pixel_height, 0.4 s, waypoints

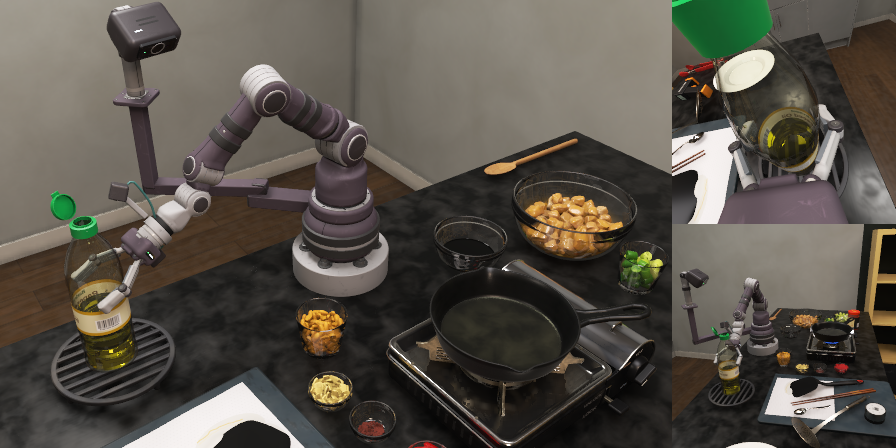R -334 617 766, -68 43 -59, -66 0 75, 71. Camera 765, 0 55 84, 100 0 0

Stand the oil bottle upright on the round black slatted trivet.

R092291146501500499519
